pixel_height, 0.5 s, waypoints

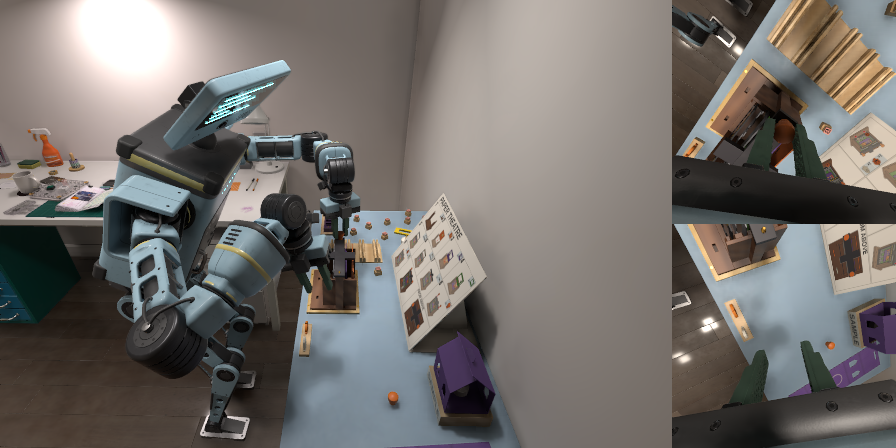R -42 559 628, 31 95 -1, 94 -31 -13, 40. L 11 612 928, 0 100 0, 90 0 43, 22. Base. Camera 778, 0 53 85, 100 0 0

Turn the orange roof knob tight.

R317284219500500500499 L339232166500500500515 B500500500
